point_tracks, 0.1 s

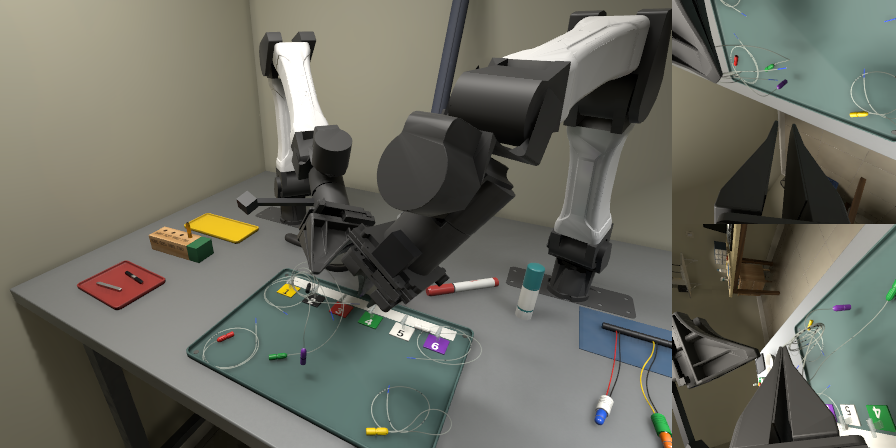R -29 56 512, 15 76 -63, -39 63 67, 1. L 40 82 444, -57 68 46, 62 73 -30, 13. Camera 422, -1 -89 -46
0: (304.4, 200.5, 0.588)
1: (316.4, 260.8, 0.506)
2: (311.0, 269.4, 0.519)
10: (442.6, 224.3, 0.389)
11: (379.0, 305.2, 0.439)
12: (360.8, 283.1, 0.449)

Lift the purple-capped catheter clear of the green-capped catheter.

0: (298.2, 204.2, 0.597)
1: (315.0, 261.1, 0.513)
2: (310.2, 270.1, 0.526)
10: (432.1, 224.9, 0.388)
11: (373.3, 301.2, 0.449)
12: (353.5, 281.1, 0.454)
